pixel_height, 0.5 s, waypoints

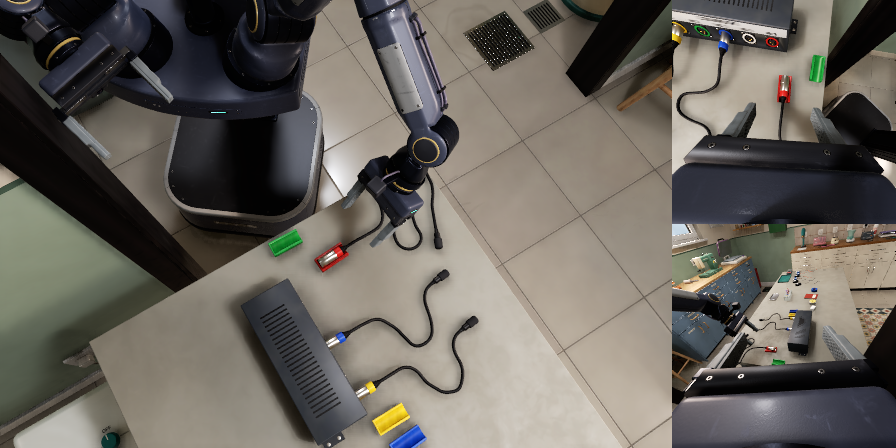R -294 748 398, 71 30 -64, -69 6 -72, 110. L 44 1011 334, -47 82 -33, -57 1 82, 80. Camera 1124, 0 95 31, 100 0 0

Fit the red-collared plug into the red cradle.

done
